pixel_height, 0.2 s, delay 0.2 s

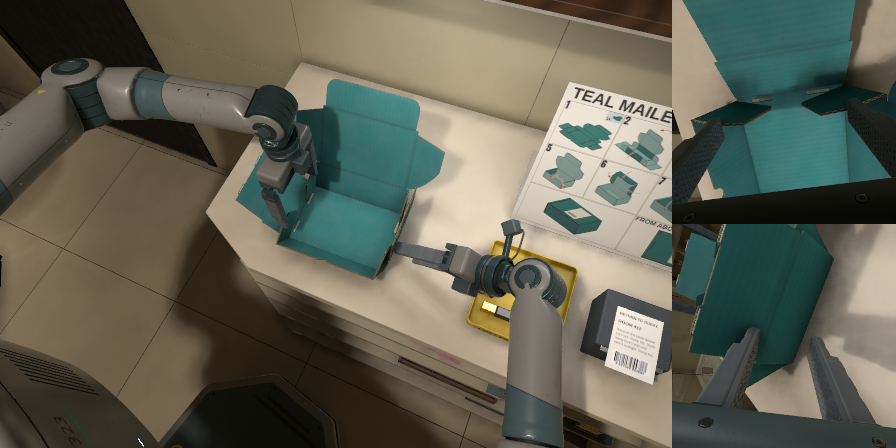R 74 865 360, -69 55 46, 61 79 -3, 50. L -154 845 491, 0 100 -2, 40 1 92, 126. Base. Camera 934, -8 89 44, 100 9 0

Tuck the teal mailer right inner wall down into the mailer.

R410252068500500500501 L298197070502499500460 B500500500
